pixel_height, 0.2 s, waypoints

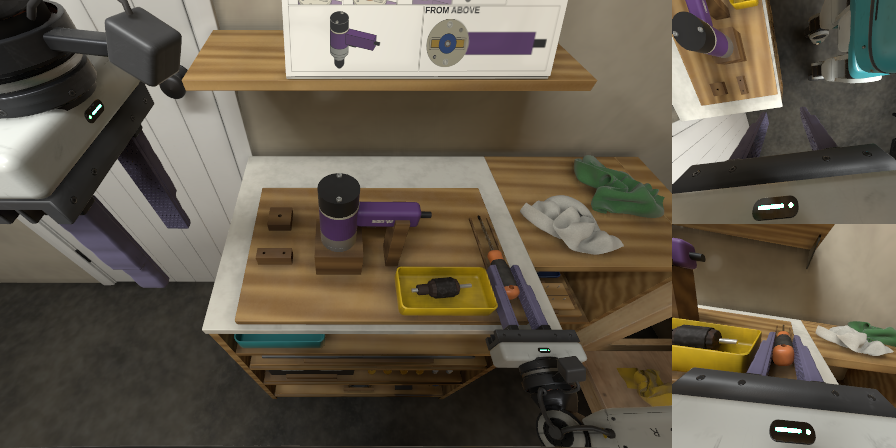R 325 525 289, 0 3 100, 100 0 0, 32. L -175 259 174, 0 100 0, -1 0 -100, 60. Base. Head 0 52. Camera 564, 0 79 62, 100 0 0

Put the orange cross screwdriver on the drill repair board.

R503272039499500500510 B500500500 E500499
